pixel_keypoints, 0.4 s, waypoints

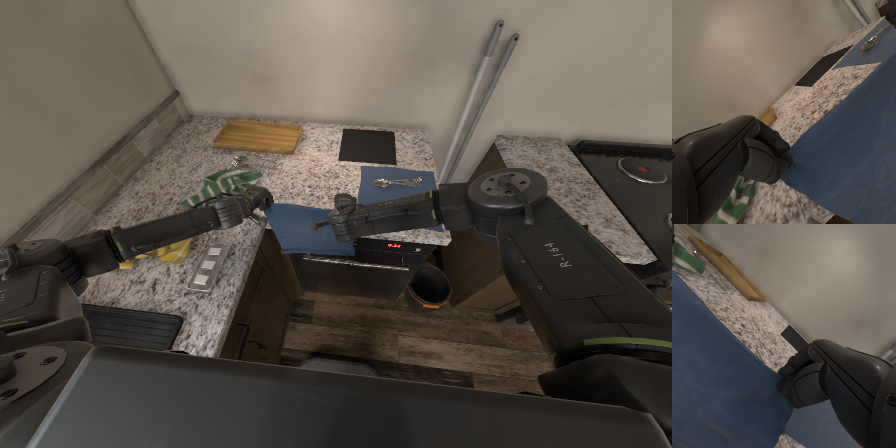R 13 -38 710, 1 32 95, 2 -95 32, 0, tips 12 42 101, 18 46 105, 4 47 105, -10 40 102, -23 42 92. L -218 -58 724, 7 32 94, -21 93 -30, 0, tips 13 -40 102, 19 -49 106, 4 -45 104, -11 -40 102, -23 -42 92. Base. Head 6 54. Camera 1542, 0 -58 -81

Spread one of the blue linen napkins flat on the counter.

R503456500t505522485i498481490m500489495r500500500l500500500 L417446500t504475484i498521490m500508496r500500500l500500500 B586500500
